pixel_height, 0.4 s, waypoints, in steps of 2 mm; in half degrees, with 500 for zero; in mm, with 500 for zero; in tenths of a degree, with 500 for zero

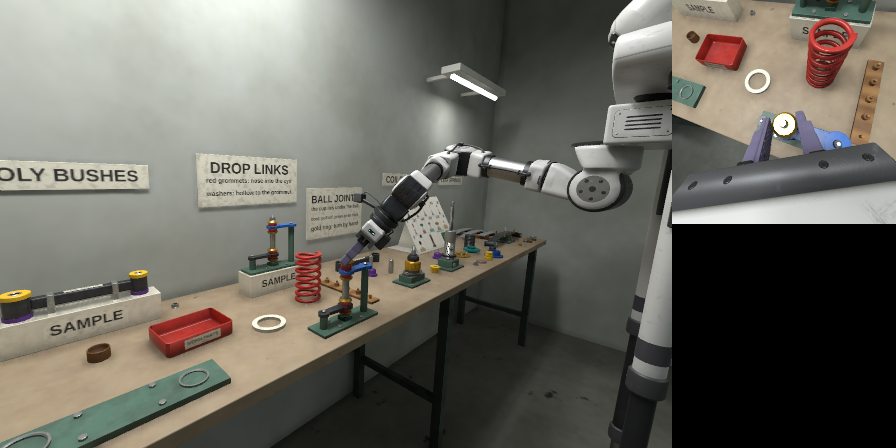R 34 208 774, -62 77 17, 27 0 96, 33. Base. Camera 1119, 0 15 99, 100 -2 0

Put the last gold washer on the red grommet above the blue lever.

R346262449500500500490 B500500500
